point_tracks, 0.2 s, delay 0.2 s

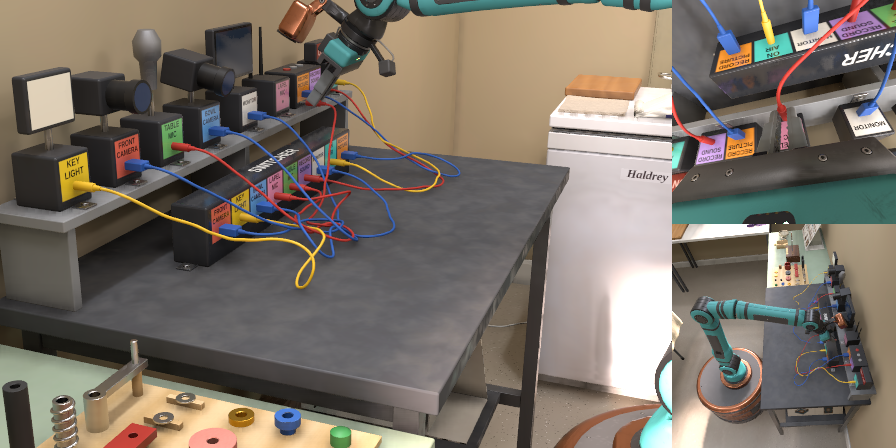R -36 -234 1619, -53 71 45, -36 29 -89, 11. Camera 463, 1 -95 -32
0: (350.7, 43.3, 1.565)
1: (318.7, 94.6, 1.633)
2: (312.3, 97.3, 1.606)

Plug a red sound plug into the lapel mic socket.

0: (340.8, 43.9, 1.576)
1: (308.3, 94.9, 1.640)
2: (304.0, 96.7, 1.623)
